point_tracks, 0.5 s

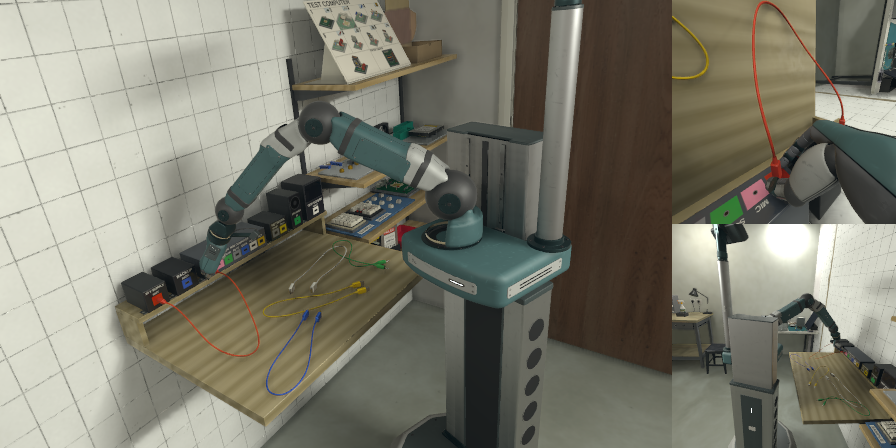R -364 131 1423, -24 32 92, -41 82 -39, 10, tips 17 31 124, 15 65 125, 7 45 66. Base. Camera 1589, -11 -91 -40
0: (212.0, 256.9, 1.313)
1: (214.3, 263.0, 1.429)
2: (209.2, 271.6, 1.417)
3: (0.017, 0.031, 0.124)
4: (0.015, 0.065, 0.125)
5: (0.007, 0.045, 0.066)
base: (0.000, 0.000, 0.000)

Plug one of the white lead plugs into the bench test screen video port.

0: (214.0, 247.8, 1.267)
1: (216.2, 255.4, 1.383)
2: (210.5, 264.8, 1.370)
3: (0.015, 0.027, 0.125)
4: (0.015, 0.067, 0.125)
5: (0.006, 0.043, 0.073)
base: (0.000, 0.000, 0.001)
